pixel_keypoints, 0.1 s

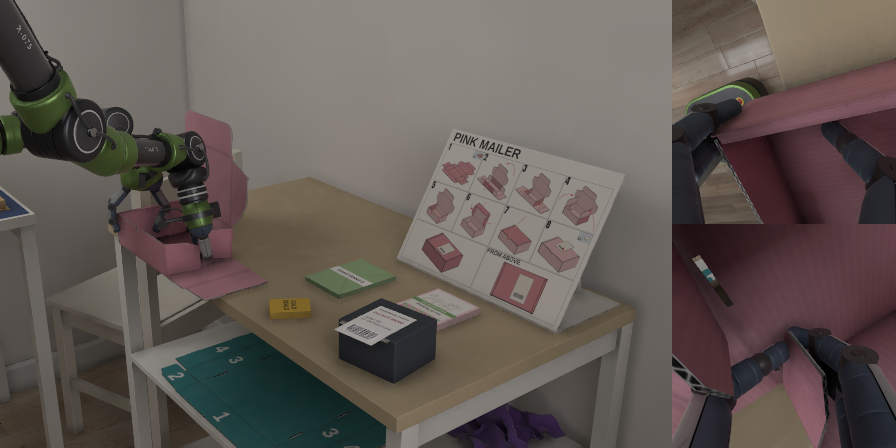R -274 65 1733, 4 72 69, -32 -64 70, 0, tips 0 -3 141, 12 10 146, -12 9 147. L -441 2 1828, -16 93 34, 96 6 28, 68, tips 0 41 145, 12 -44 146, -12 -44 146. Base. Camera 1481, 0 -94 -35

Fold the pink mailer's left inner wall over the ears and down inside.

R361493504371562501368550504t500511495i500481493m500484493 L302429502321506503278502505t500502500i500502500m500502500 B500500500
